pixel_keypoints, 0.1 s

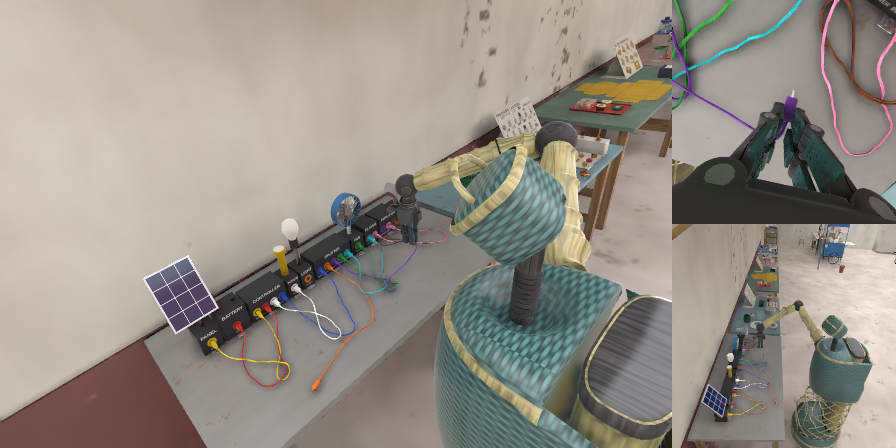R 292 57 1511, 15 85 51, 62 -48 62, 12. Base. Camera 976, -14 -84 -52

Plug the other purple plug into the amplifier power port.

R564475540565515543568511536 B500500500
